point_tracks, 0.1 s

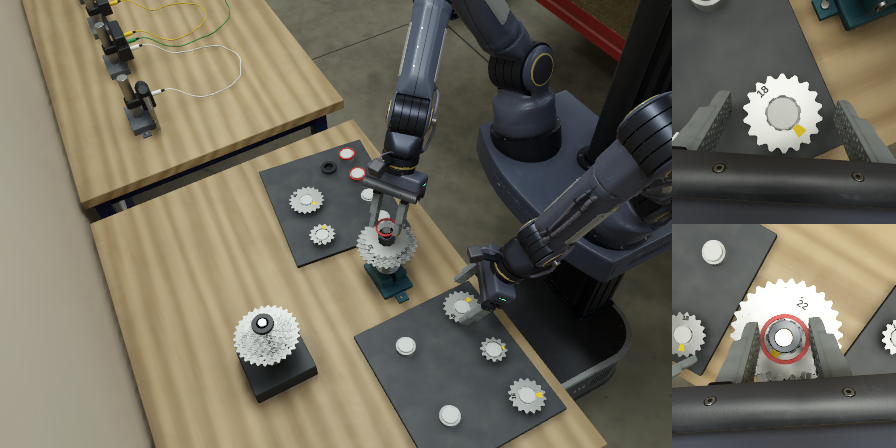R 97 2 1178, -15 87 47, -86 -35 37, 40. L 258 151 1213, -47 54 71, 3 -79 61, 86. Base. Camera 1123, -8 -62 -78
0: (396.8, 167.8, 1.122)
1: (398.4, 229.2, 1.167)
2: (371.0, 218.6, 1.189)
10: (502.1, 269.0, 1.128)
11: (460.1, 275.5, 1.245)
12: (465.6, 320.9, 1.180)
base: (0.000, 0.000, 0.000)

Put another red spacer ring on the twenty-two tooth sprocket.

0: (396.9, 168.9, 1.124)
1: (396.4, 229.3, 1.170)
2: (373.2, 220.3, 1.189)
10: (502.1, 268.9, 1.128)
11: (460.1, 275.4, 1.245)
12: (465.7, 320.8, 1.180)
